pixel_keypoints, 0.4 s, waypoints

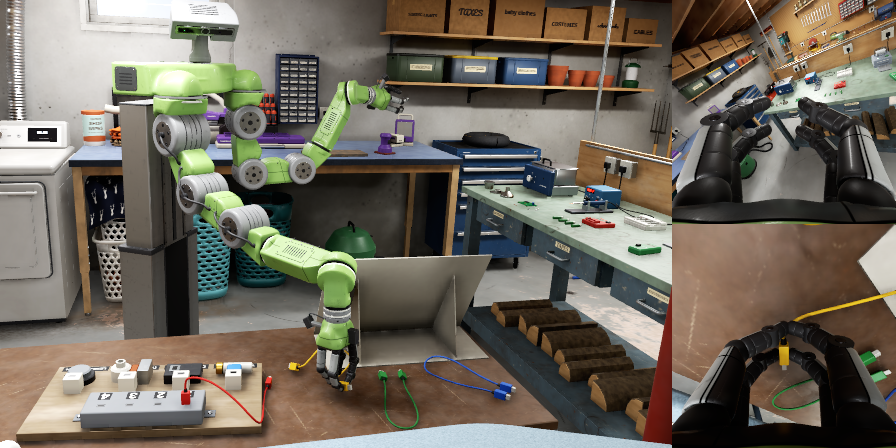R 2 350 1366, 0 97 23, 57 -19 80, 0, tips 18 0 145, 18 10 145, -18 10 146, -18 -11 146. L 233 -455 2250, 75 -4 66, 52 66 -54, 29, tips 18 23 147, 18 -23 146, -18 -23 146, -18 23 146. Base. Camera 726, 4 -96 -26

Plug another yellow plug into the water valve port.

R500641496497719496502714496t500526481i500462472m500459469r500542470 L539309501566319501558308501 B500500500
